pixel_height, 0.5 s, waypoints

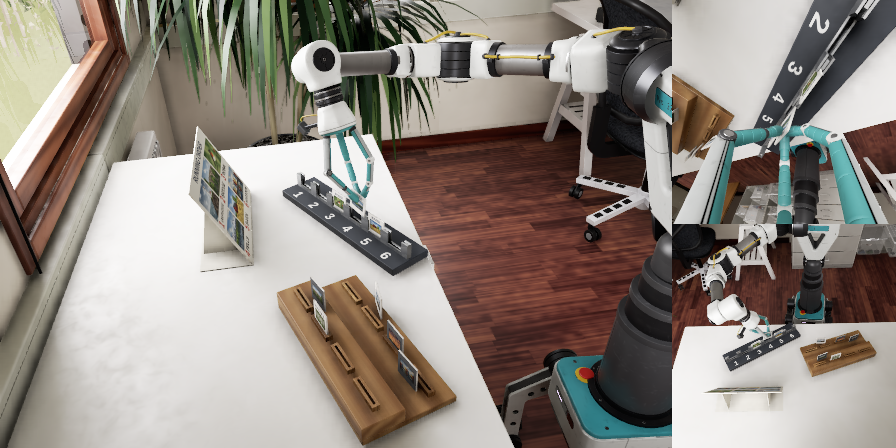R 16 651 1028, 25 91 -34, 80 0 60, 0, tips 0 -7 199, 4 4 199, -4 4 199. Camera 744, -3 57 82, 100 5 0

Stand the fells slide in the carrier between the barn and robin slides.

R356199081489500492506t499514495i484489492m512491494
